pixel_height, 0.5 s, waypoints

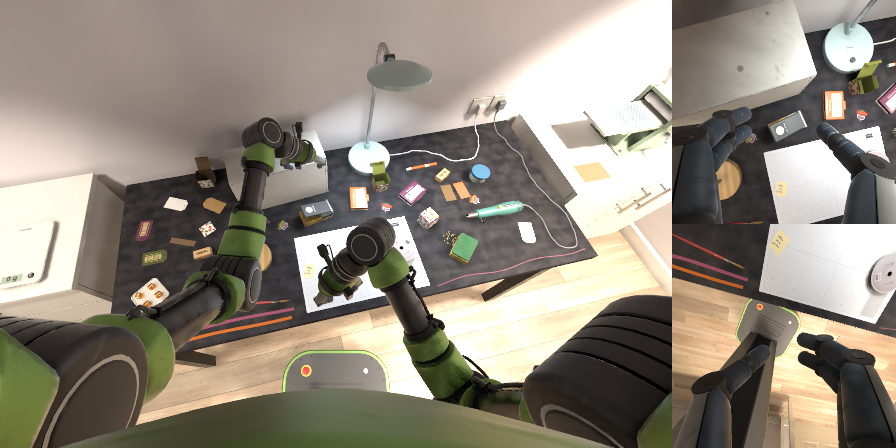R 4 722 194, 0 100 1, 84 0 54, 29, tips 0 -23 145, 12 22 147, -12 22 147. L -96 736 599, 3 91 41, 100 0 -8, 71, tips 0 45 145, 12 -44 147, -12 -44 147. Base. Head 0 62. Camera 1019, 0 88 47, 100 0 0

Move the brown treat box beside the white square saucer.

R337292297499501500501t500500500i500500500m500500500 L304163283500500500501t500500500i500499500m500499500 B549563551
